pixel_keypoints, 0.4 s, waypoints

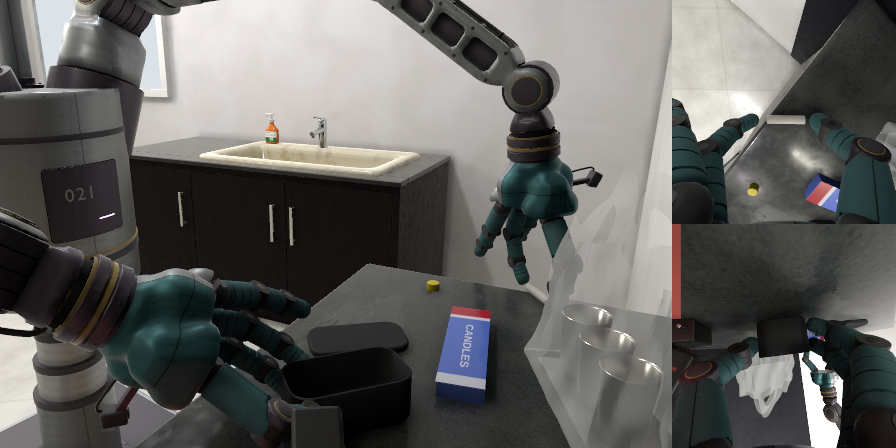R -36 189 619, 75 46 48, -32 -38 87, 81, tips 0 -56 232, 37 49 235, 0 53 235, -37 125 232. L 367 106 966, 15 94 31, 18 28 -94, 89, tips 0 60 232, 37 -162 209, 0 -57 235, -37 -162 209. Camera 1228, 0 -96 -29

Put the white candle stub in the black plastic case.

R381688500479778511459707490t500509498i500493499m500491499r500500500 L698493500713599514689573487t500486500i500498498m500514500r500498498
